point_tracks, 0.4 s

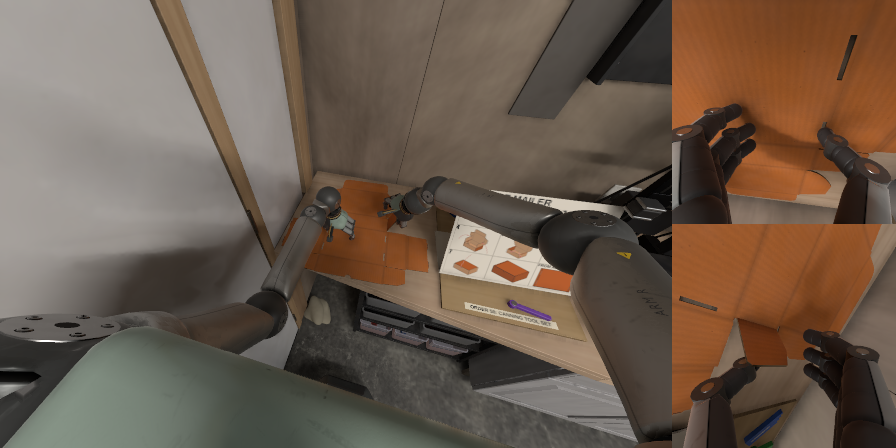R 227 -44 874, -4 10 99, -34 -94 8, 45, tips 0 -32 145, 23 30 146, 0 30 146, -23 30 146. L 10 23 889, 14 42 89, -96 -17 23, 72, tips 0 49 144, 23 -55 145, 0 -41 146, -23 -41 146. Base. Camera 717, 0 -64 -76
0: (404.0, 206.5, 0.755)
1: (396.3, 219.6, 0.871)
2: (390.3, 204.1, 0.877)
3: (0.000, -0.032, 0.145)
4: (0.023, 0.030, 0.146)
5: (0.000, 0.030, 0.146)
6: (-0.023, 0.030, 0.146)
10: (333.1, 215.1, 0.782)
11: (326.7, 226.9, 0.899)
12: (348.9, 230.9, 0.878)
13: (0.000, 0.049, 0.144)
14: (0.023, -0.055, 0.145)
15: (0.000, -0.041, 0.146)
16: (-0.023, -0.041, 0.146)
base: (0.000, 0.000, 0.000)

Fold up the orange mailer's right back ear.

0: (390.5, 203.8, 0.757)
1: (385.2, 216.7, 0.875)
2: (381.4, 200.8, 0.879)
3: (0.000, -0.032, 0.146)
4: (0.023, 0.031, 0.146)
5: (0.000, 0.031, 0.146)
6: (-0.023, 0.031, 0.146)
10: (333.1, 218.3, 0.793)
11: (328.7, 230.0, 0.909)
12: (347.1, 233.5, 0.890)
13: (0.000, 0.037, 0.144)
14: (0.023, -0.048, 0.147)
15: (0.000, -0.040, 0.146)
16: (-0.023, -0.040, 0.146)
